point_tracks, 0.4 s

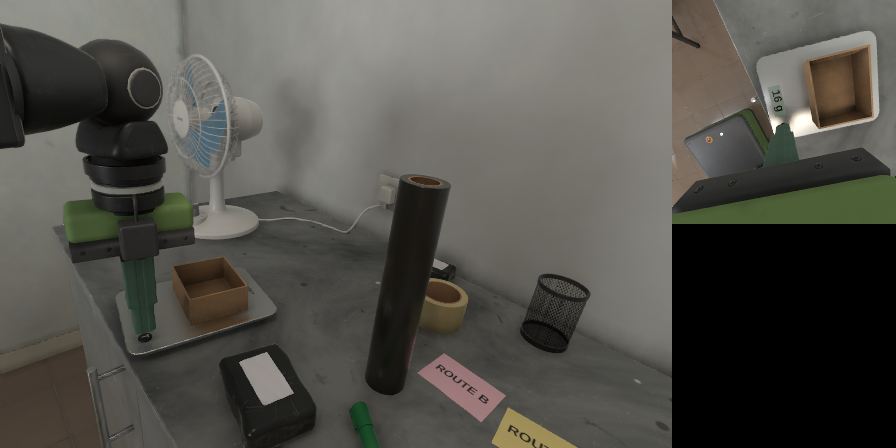R -224 110 421, -11 92 37, 81 -13 56, 0. Camera 327, 11 -92 -38
0: (132.0, 222.7, 0.376)
1: (132.9, 320.1, 0.415)
2: (152.0, 315.3, 0.426)

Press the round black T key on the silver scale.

0: (133.4, 232.3, 0.380)
1: (133.8, 328.0, 0.419)
2: (153.0, 322.9, 0.430)
